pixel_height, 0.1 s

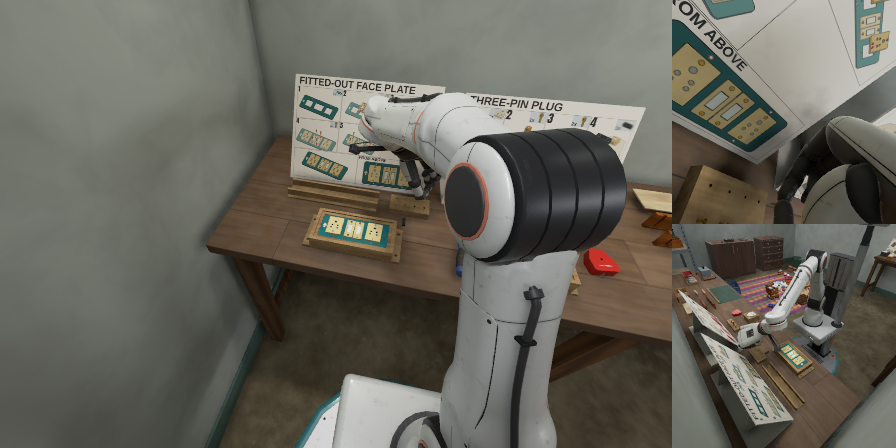R 257 550 588, 37 87 -33, 60 5 80, 0, tips 24 56 155, 26 75 157, 9 62 100, -14 57 89, -31 56 80. Base. Camera 606, 0 75 66, 100 0 0

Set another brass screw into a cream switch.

R421195067501500501500t500502499i500498499m500500500r500500501l500500500 B500500500
